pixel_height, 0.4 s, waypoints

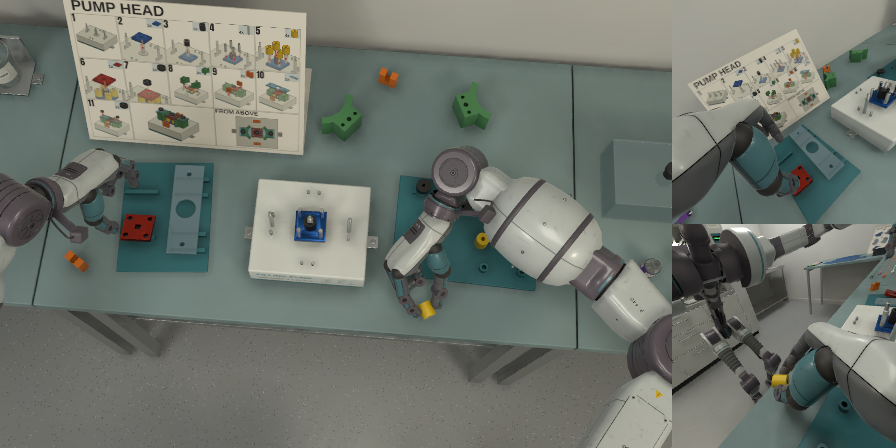R 168 1385 312, 23 73 -64, -94 0 -35, 8, tips 22 37 153, 24 75 155, 9 55 79. L -355 1277 464, 20 98 -6, -32 0 -95, 43, tips 21 -15 153, 21 -101 154, 8 -55 93. Base. Camera 1437, 1 95 32, 100 -1 0

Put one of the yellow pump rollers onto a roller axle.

R423303055510500503492t500507498i501492498m500500500 L121201160500500500501t500500500i500500500m500500500 B500500500
